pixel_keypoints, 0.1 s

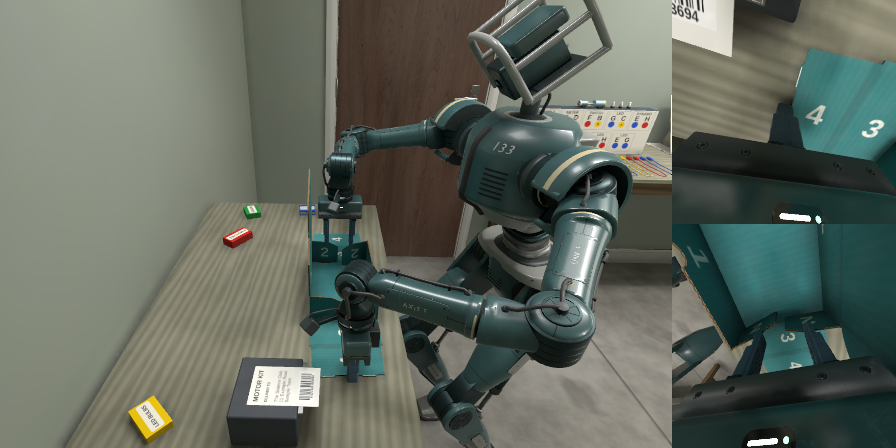R 8 40 1059, -3 88 48, -100 -1 -4, 53. L 32 289 756, -2 92 40, -5 -40 92, 0. Base. Camera 635, 2 -87 -49

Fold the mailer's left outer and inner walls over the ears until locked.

R502466506516525507486526507 L517636495514705501515720494 B500500500
